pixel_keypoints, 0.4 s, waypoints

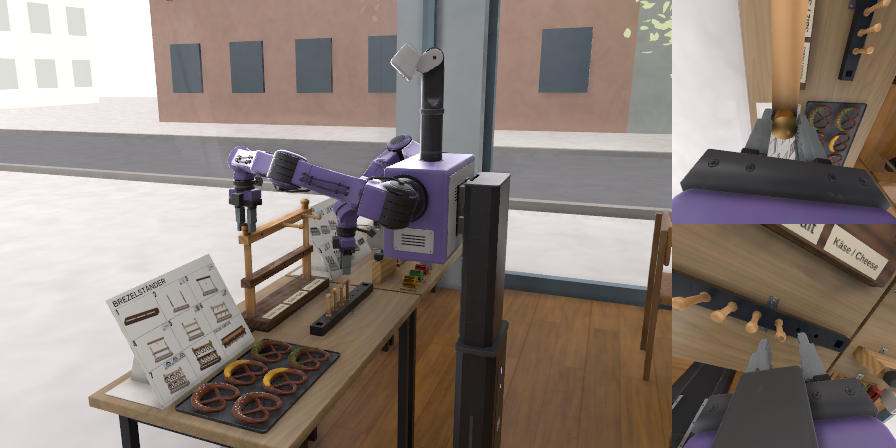R 32 152 2053, -2 95 32, -15 -32 93, 40. L -280 11 1875, 1 97 24, 84 12 -52, 33. Base. Camera 792, -1 -97 -24

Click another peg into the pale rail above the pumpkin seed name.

R510521506511575501509567502 L409447500413504505408503496 B500500500
